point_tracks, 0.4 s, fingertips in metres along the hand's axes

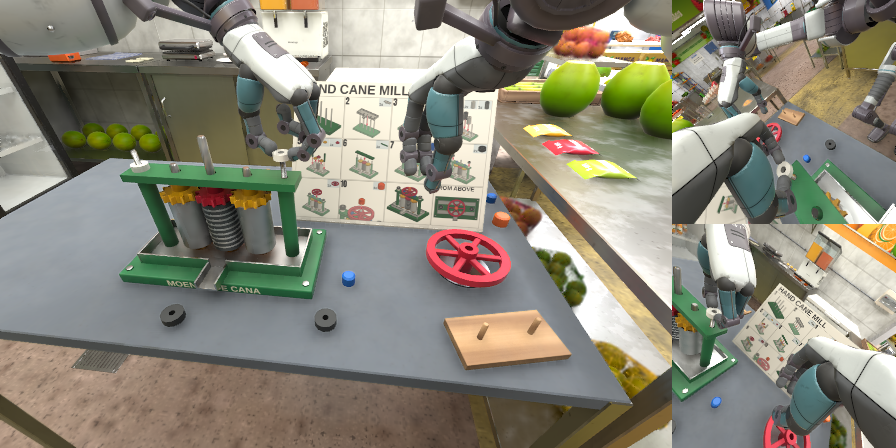R 125 -74 410, 0 81 59, -13 -58 80, 29, tips 21 34 153, 34 82 154, 9 83 154. L -77 -102 449, -2 79 61, -93 -24 28, 10, tips 25 -36 134, 27 -76 135, 9 -55 81. Base. Head 8 36. Camera 396, 0 -81 -59
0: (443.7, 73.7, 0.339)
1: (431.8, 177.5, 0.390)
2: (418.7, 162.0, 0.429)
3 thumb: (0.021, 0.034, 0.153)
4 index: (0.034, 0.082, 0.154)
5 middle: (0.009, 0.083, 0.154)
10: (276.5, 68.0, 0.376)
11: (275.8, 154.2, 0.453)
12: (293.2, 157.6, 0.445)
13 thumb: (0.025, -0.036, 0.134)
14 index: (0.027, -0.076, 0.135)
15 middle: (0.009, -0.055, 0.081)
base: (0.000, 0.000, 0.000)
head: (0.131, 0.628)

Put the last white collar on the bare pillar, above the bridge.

0: (443.5, 73.7, 0.339)
1: (431.7, 177.5, 0.390)
2: (418.5, 162.0, 0.429)
3 thumb: (0.021, 0.033, 0.153)
10: (276.8, 72.5, 0.379)
11: (279.0, 157.9, 0.455)
12: (290.5, 160.2, 0.449)
13 thumb: (0.025, -0.040, 0.132)
14 index: (0.027, -0.073, 0.134)
15 middle: (0.009, -0.055, 0.082)
head: (0.134, 0.628)
